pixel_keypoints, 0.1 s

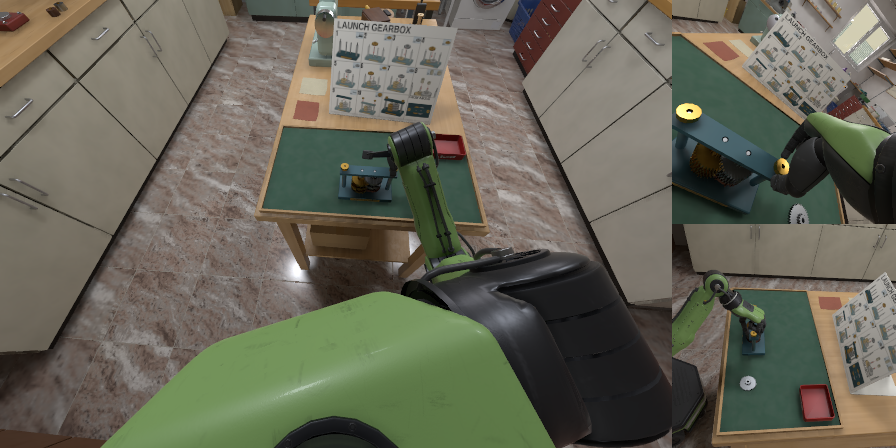R 167 -163 654, 11 43 89, 18 -89 41, 16, tips 16 26 124, 15 68 125, 7 44 64, -10 42 57. Base. Camera 639, 0 -45 -89

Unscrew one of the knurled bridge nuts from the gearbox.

R575374491553423499560408500t500499500i500501500m500500507r500499506
